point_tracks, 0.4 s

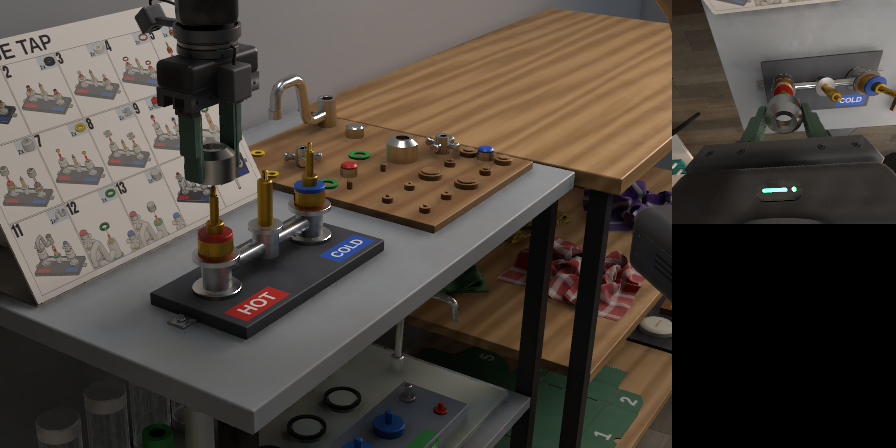R -133 -66 1093, -1 92 40, 56 -32 76, 48. Base. Camera 546, 1 -92 -40
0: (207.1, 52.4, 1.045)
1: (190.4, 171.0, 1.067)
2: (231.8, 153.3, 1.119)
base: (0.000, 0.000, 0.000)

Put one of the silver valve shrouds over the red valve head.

0: (208.0, 64.7, 1.050)
1: (194.3, 181.1, 1.075)
2: (229.5, 165.6, 1.120)
